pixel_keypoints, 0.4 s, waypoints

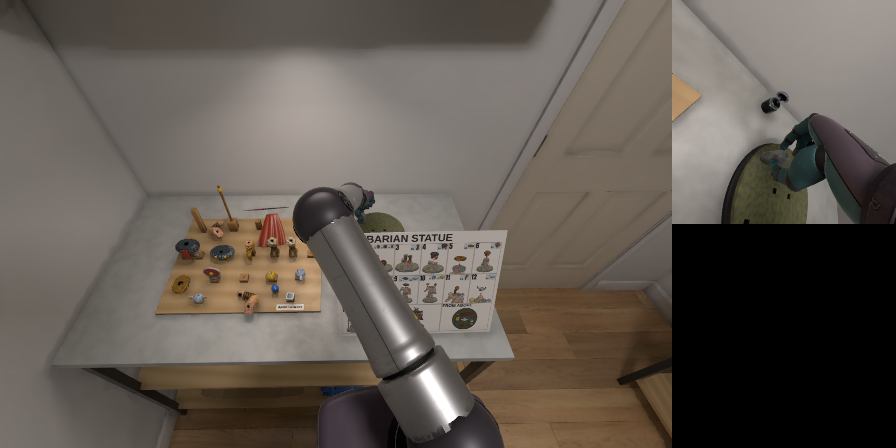R 90 -33 1052, 27 63 73, 8 -77 63, 15, tips 15 26 124, 15 68 126, 6 43 73, -10 40 65, -21 39 59. Base. Camera 828, 0 -66 -75

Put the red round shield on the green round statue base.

R521431456524476462524465463t500500500i500499500m500500501r500500500l500500500 B500500500
